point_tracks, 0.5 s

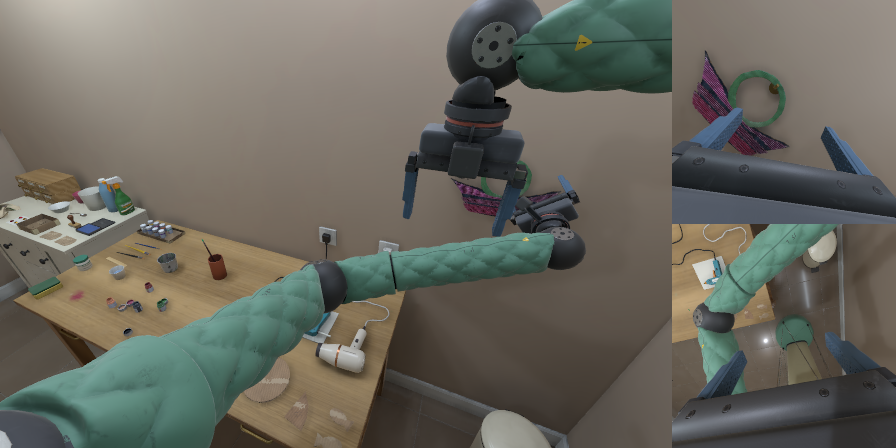R 163 -10 416, 0 85 53, 92 20 -33, 110. L 513 -83 756, 26 -64 72, 70 -39 -60, 110. Camera 917, -1 -85 -53
0: (470.5, 130.0, 0.353)
1: (404.3, 207.4, 0.438)
2: (501.0, 225.5, 0.395)
10: (546.1, 220.4, 0.670)
11: (563.6, 178.7, 0.717)
12: (507.6, 201.7, 0.795)

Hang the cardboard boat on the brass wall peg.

0: (470.9, 130.2, 0.353)
1: (404.7, 207.4, 0.439)
2: (501.3, 225.5, 0.395)
10: (546.4, 222.5, 0.664)
11: (564.0, 180.3, 0.712)
12: (507.5, 203.3, 0.790)
